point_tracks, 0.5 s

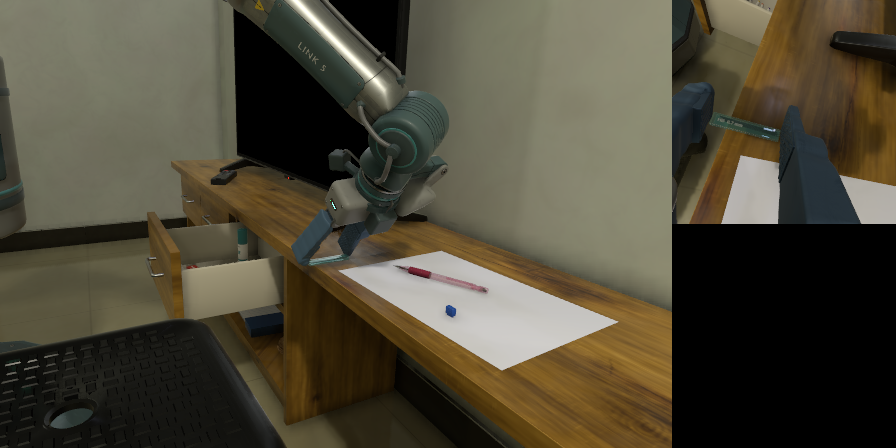R 11 34 718, -30 56 77, 86 -18 47, 67. Camera 704, 3 -97 -26
0: (369.1, 198.3, 0.626)
1: (317.9, 250.1, 0.698)
2: (365.0, 238.7, 0.739)

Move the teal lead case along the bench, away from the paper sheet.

0: (368.8, 203.4, 0.628)
1: (318.5, 254.3, 0.700)
2: (364.3, 243.1, 0.740)
